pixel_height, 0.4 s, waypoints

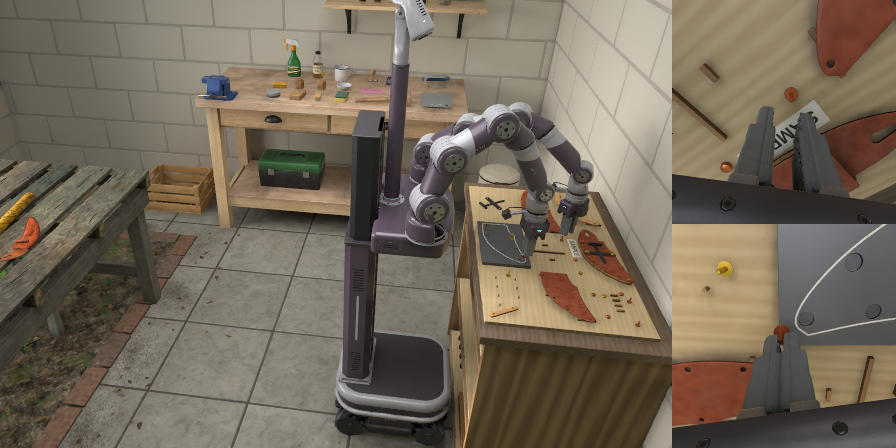R 623 1019 1477, 0 100 -1, -3 1 100, 3. L 805 1032 1625, 0 100 0, 86 0 52, 20. Base. Camera 1097, 0 53 85, 100 -1 0

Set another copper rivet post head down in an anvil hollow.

R525252057501500500497 L566229064500500500500 B500500500
